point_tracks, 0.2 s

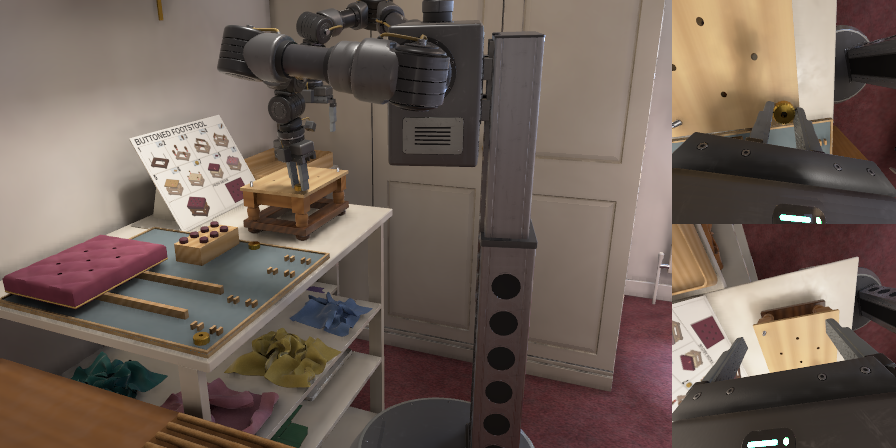R -65 -293 1813, 3 94 33, 91 11 -39, 110. L -94 -104 1578, 13 90 42, 69 22 -69, 29. Base. Camera 575, -3 -94 -33
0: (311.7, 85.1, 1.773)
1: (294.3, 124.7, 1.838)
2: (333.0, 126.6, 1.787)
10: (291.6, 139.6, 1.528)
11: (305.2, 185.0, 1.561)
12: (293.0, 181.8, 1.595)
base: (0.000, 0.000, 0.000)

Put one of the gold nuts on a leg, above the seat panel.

0: (311.7, 85.1, 1.773)
1: (294.3, 124.8, 1.839)
2: (333.0, 126.7, 1.787)
10: (291.6, 140.1, 1.528)
11: (306.7, 185.8, 1.558)
12: (291.6, 181.8, 1.600)
